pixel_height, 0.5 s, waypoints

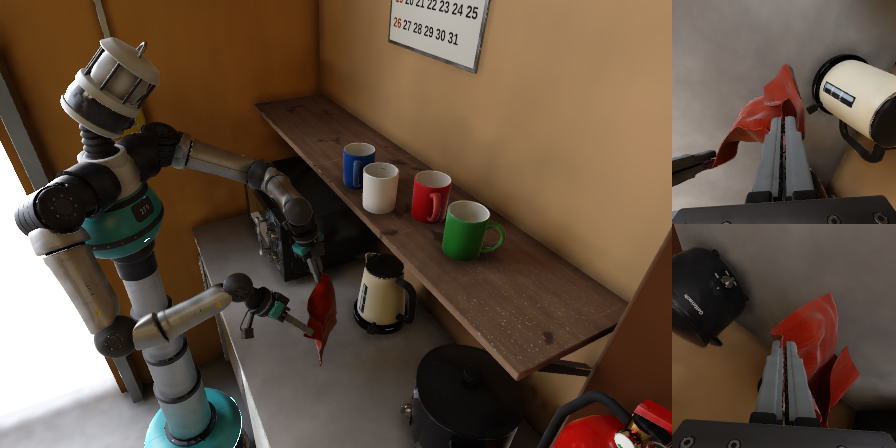R -71 850 742, 68 73 7, -57 47 67, 2. L -44 787 881, 20 98 4, 67 -17 72, 2. Camera 1055, 0 57 82, 100 0 0

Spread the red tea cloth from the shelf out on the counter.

R314325222485475511498 L326273256521537494498
